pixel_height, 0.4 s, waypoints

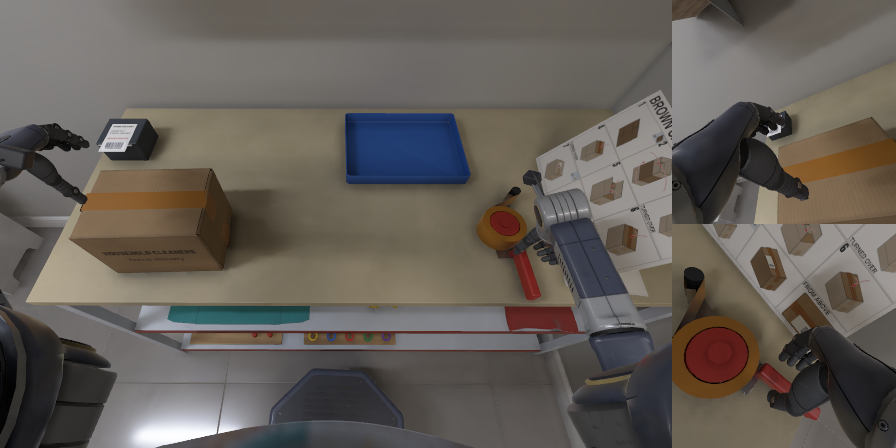R 461 671 333, -16 99 1, 97 16 17, 44, tips 15 17 124, 20 76 125, 4 77 125, -13 77 122, -27 78 109. L -452 423 366, 11 95 29, 21 26 -94, 91, tips 15 6 125, 21 -100 125, 4 -100 125, -13 -100 122, -28 -99 105. Base. Head 2 59. Camera 741, 0 86 52, 100 0 0

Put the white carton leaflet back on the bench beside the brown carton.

R538240111500500500499t500500500i500500500m500500500r500500500l500499500 L078169319t500499500i500500500m500500501r500500500l500499499 B500500500
